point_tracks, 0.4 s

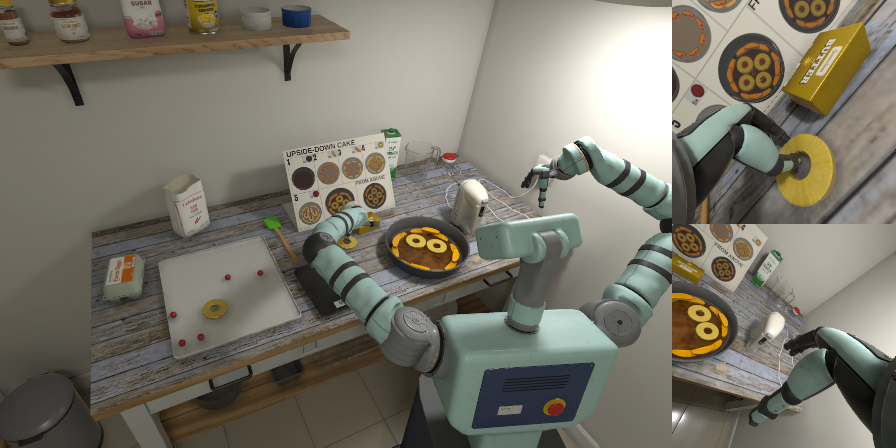R 556 -84 1134, -3 78 62, -9 -62 78, 81, tips 13 -10 103, 18 89 104, 3 90 105. L 31 48 1468, -3 78 63, 31 61 -73, 7, tips 13 -25 104, 14 -54 105, 5 -36 58. Base. Camera 964, 4 -78 -62
0: (547.4, 155.6, 1.060)
1: (540.7, 203.8, 1.095)
2: (523.9, 183.7, 1.173)
3: (0.013, -0.010, 0.103)
4: (0.018, 0.089, 0.104)
5: (0.003, 0.090, 0.105)
10: (345.1, 210.0, 1.393)
11: (344.7, 238.6, 1.458)
12: (342.3, 233.9, 1.478)
13: (0.013, -0.025, 0.104)
14: (0.014, -0.054, 0.105)
15: (0.005, -0.036, 0.058)
base: (0.000, 0.000, 0.000)

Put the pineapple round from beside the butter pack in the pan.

0: (547.3, 155.6, 1.060)
1: (540.6, 203.7, 1.095)
2: (523.8, 183.6, 1.174)
10: (345.5, 204.7, 1.379)
11: (344.8, 233.2, 1.447)
12: (342.9, 229.8, 1.462)
13: (0.014, -0.035, 0.102)
14: (0.015, -0.044, 0.103)
15: (0.005, -0.036, 0.055)
base: (0.000, 0.000, 0.001)
